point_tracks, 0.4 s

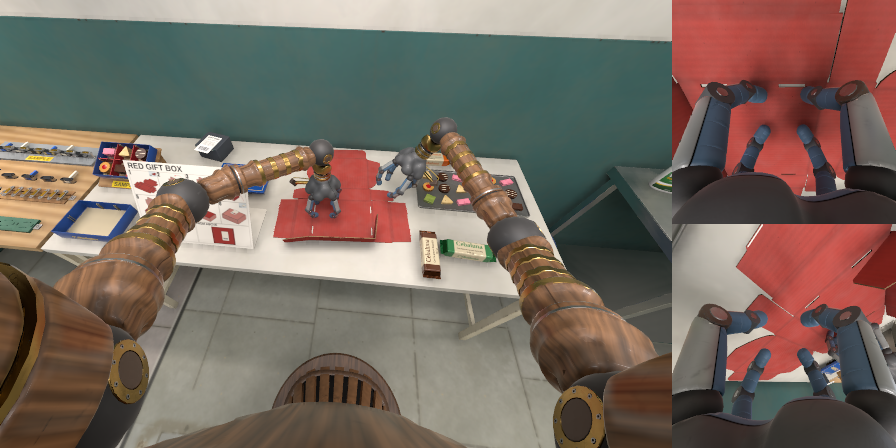R 217 -156 1018, -45 51 73, -89 -28 -36, 70, tips 0 -45 179, 45 0 179, 0 45 179, -45 0 179. L -48 -67 1035, 0 57 82, -68 -60 42, 71, tips 0 45 179, 45 -1 179, 0 -45 179, -44 -1 179. Base. Head 5 55. Camera 1683, 0 -57 -82
0: (408.7, 164.2, 0.930)
1: (397.8, 188.1, 1.034)
2: (379.6, 180.6, 1.001)
3: (0.000, -0.045, 0.179)
4: (0.045, 0.000, 0.179)
5: (0.000, 0.045, 0.179)
6: (-0.045, 0.000, 0.179)
10: (322.2, 186.6, 0.937)
11: (316.2, 200.4, 1.054)
12: (330.8, 213.2, 1.016)
13: (0.000, 0.045, 0.179)
14: (0.045, -0.001, 0.179)
15: (0.000, -0.045, 0.179)
16: (-0.044, -0.001, 0.179)
base: (0.000, 0.000, 0.000)
head: (0.086, 0.961)

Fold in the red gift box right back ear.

0: (406.4, 167.5, 0.960)
1: (396.9, 190.3, 1.065)
2: (378.9, 183.4, 1.035)
3: (0.000, -0.044, 0.179)
6: (-0.045, 0.001, 0.179)
10: (322.3, 189.7, 0.949)
11: (316.2, 203.0, 1.067)
12: (331.1, 216.0, 1.028)
13: (0.000, 0.045, 0.178)
14: (0.044, 0.000, 0.181)
15: (-0.002, -0.048, 0.180)
16: (-0.053, 0.001, 0.182)
head: (0.085, 0.961)
